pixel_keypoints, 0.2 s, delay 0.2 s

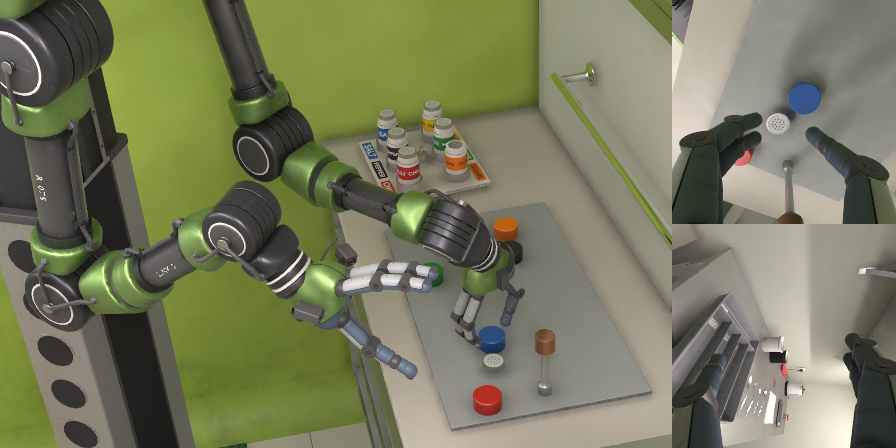R 90 118 1298, 93 30 -23, 9 -77 -63, 126, tips 0 -75 146, 12 74 147, -12 74 147. L 245 164 1774, 10 81 57, 83 -39 40, 47, tips 0 33 145, 12 -32 146, -12 -32 146. Base. Camera 1246, -10 -82 -57

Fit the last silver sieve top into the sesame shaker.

R482601500568712500584579500i500500500m500500500 L653581496673655496636684496t500500500i500500500m500500500 B500500500
